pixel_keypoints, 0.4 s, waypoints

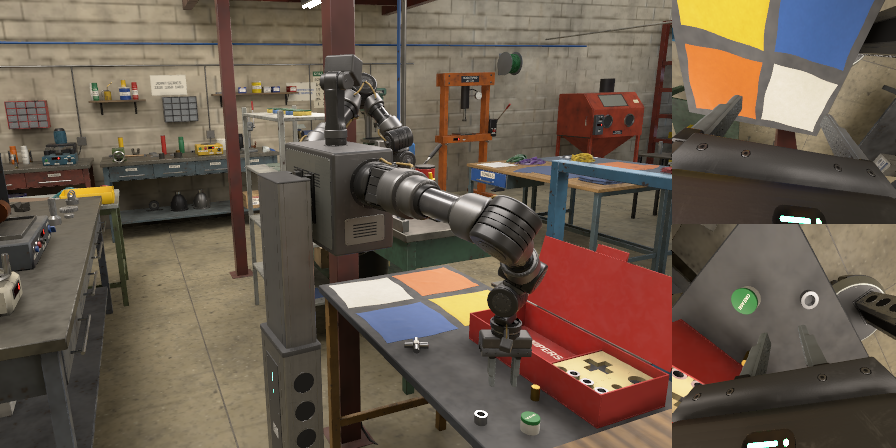R 394 370 1238, 2 97 24, -100 1 7, 40. L 243 -26 1917, 3 97 24, -93 11 -35, 110. Base. Camera 773, -3 -97 -25

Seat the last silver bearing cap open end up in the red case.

R647694495657763495632763495 L565440500 B500500500
